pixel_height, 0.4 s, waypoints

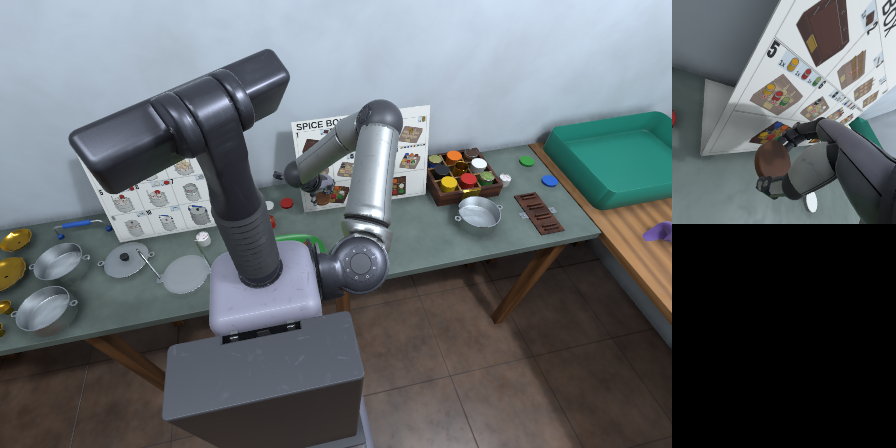R -63 817 760, 0 100 0, 62 0 78, 45, tips 13 10 105, 20 68 105, 6 68 105, -8 36 47. Base. Camera 916, -2 78 62, 100 2 0

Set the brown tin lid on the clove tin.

R321196100500500500486t501510499i499495499m500495499r500499501 B500371499
